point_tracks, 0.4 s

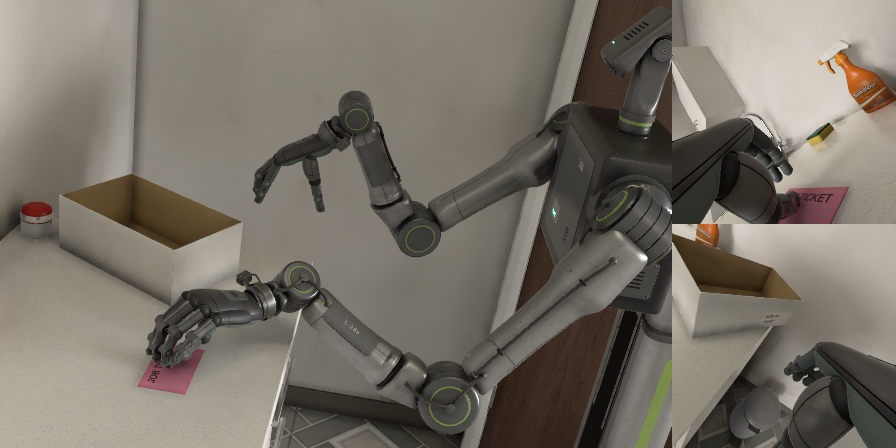R -102 -51 1769, -14 90 41, -99 -16 3, 114, tips 18 -13 147, 25 124 148, 5 125 149, -15 125 145, -33 123 122. L -273 208 1289, -64 76 -14, 45 51 73, 22, tips 19 -37 148, 25 -77 149, 5 -77 149, -15 -79 145, -33 -81 130. Camera 783, 14 -90 -41
0: (295.2, 148.7, 1.719)
1: (318.9, 204.9, 1.767)
2: (258.8, 195.0, 1.771)
3: (0.018, -0.013, 0.147)
4: (0.025, 0.124, 0.148)
5: (0.005, 0.125, 0.149)
6: (-0.015, 0.125, 0.145)
7: (-0.033, 0.123, 0.122)
10: (214.0, 295.3, 1.305)
11: (172.6, 358.0, 1.304)
12: (156.5, 347.5, 1.273)
13: (0.019, -0.037, 0.148)
14: (0.025, -0.077, 0.149)
15: (0.005, -0.077, 0.149)
16: (-0.015, -0.079, 0.145)
17: (-0.033, -0.081, 0.130)

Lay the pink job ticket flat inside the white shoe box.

0: (295.2, 148.7, 1.719)
1: (318.8, 205.0, 1.767)
2: (258.8, 195.0, 1.770)
10: (259.3, 299.9, 1.317)
11: (220.7, 363.7, 1.320)
12: (202.3, 351.2, 1.281)
13: (0.017, -0.027, 0.150)
14: (0.025, -0.078, 0.149)
15: (0.005, -0.078, 0.149)
